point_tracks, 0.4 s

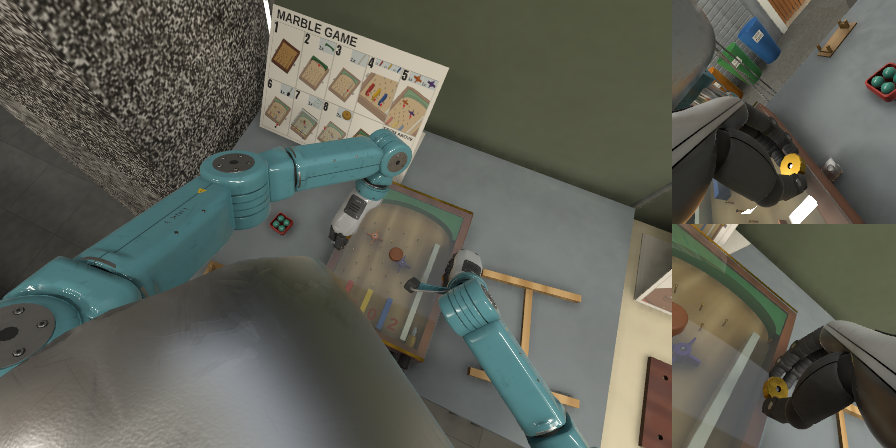R 241 114 754, -2 39 92, 55 -76 34, 19, tips 14 29 124, 24 63 125, 7 63 125. L 21 20 792, -1 39 92, 55 -77 33, 19, tips 16 -28 124, 24 -62 125, 6 -61 125. Base. Camera 808, 1 -40 -92
0: (469.5, 260.1, 0.644)
1: (444.7, 284.5, 0.748)
2: (452.8, 269.6, 0.761)
3: (0.014, 0.029, 0.124)
4: (0.024, 0.063, 0.125)
5: (0.007, 0.063, 0.125)
10: (346.7, 208.8, 0.682)
11: (349.3, 225.3, 0.799)
12: (339.9, 238.8, 0.786)
13: (0.016, -0.028, 0.124)
14: (0.024, -0.062, 0.125)
15: (0.006, -0.061, 0.125)
base: (0.000, 0.000, 0.000)

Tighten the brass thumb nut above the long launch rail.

0: (468.4, 259.7, 0.643)
1: (443.9, 279.4, 0.751)
2: (453.0, 273.9, 0.756)
3: (0.019, 0.049, 0.118)
4: (0.022, 0.052, 0.122)
5: (0.006, 0.056, 0.122)
10: (346.8, 208.4, 0.681)
11: (349.1, 229.3, 0.794)
12: (339.9, 234.3, 0.789)
13: (0.018, -0.043, 0.119)
14: (0.023, -0.055, 0.123)
15: (0.006, -0.055, 0.122)
